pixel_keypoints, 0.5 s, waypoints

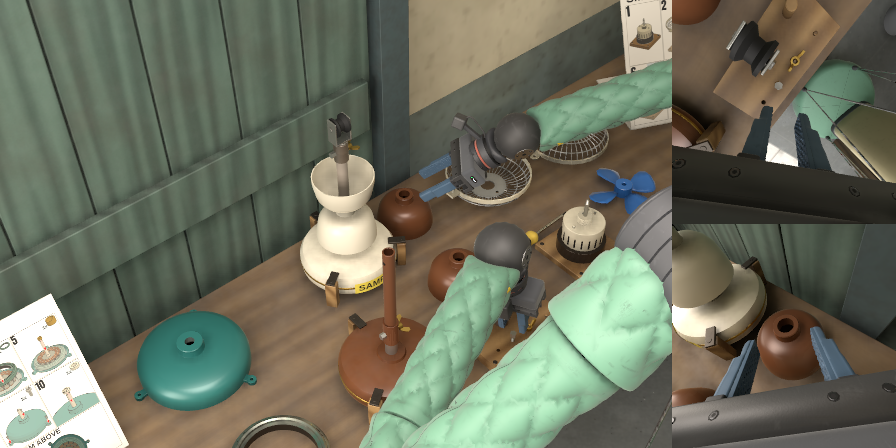R 180 -80 1962, -78 41 46, 4 -71 71, 57. L 305 169 1698, 21 62 76, 87 22 -43, 26. Camera 1440, -6 -71 -70

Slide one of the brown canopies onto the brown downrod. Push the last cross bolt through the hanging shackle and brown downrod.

R640399500589458500589419500 L687577519694650516669641512
